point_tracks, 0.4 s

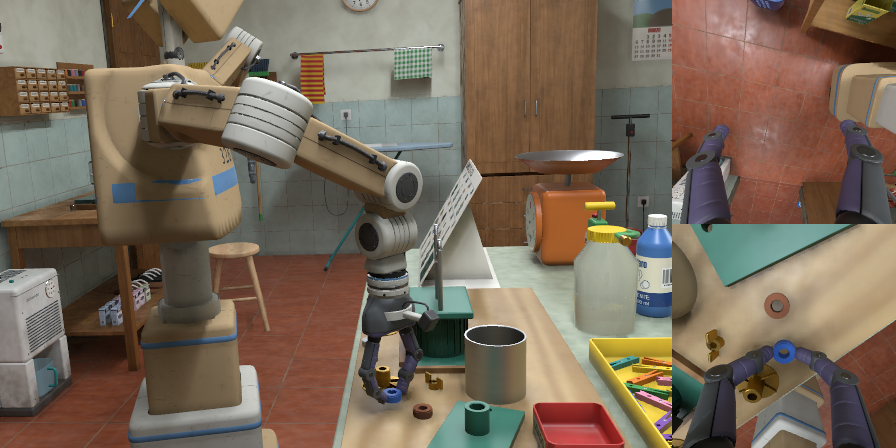R 82 243 989, 5 98 19, -77 16 -61, 22, tips 0 -20 145, 0 19 146. L -258 -147 2071, 5 98 19, 15 18 -97, 126, tips 0 75 146, 0 -74 147. Base. Camera 470, -5 -98 -19
0: (387.9, 310.5, 0.966)
1: (401.1, 384.3, 1.002)
2: (380.2, 393.2, 0.976)
3: (0.000, -0.020, 0.145)
4: (0.000, 0.019, 0.146)
10: (248.2, 135.7, 2.048)
11: (251.8, 177.8, 2.000)
12: (250.2, 172.5, 2.142)
13: (0.000, 0.075, 0.146)
14: (0.000, -0.074, 0.147)
base: (0.000, 0.000, 0.000)

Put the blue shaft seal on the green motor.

0: (393.9, 258.9, 0.978)
1: (403.1, 335.0, 1.009)
2: (389.8, 339.8, 0.992)
3: (0.000, -0.012, 0.143)
4: (0.000, 0.008, 0.142)
10: (248.1, 135.8, 2.049)
11: (251.7, 177.8, 2.000)
12: (250.2, 172.5, 2.142)
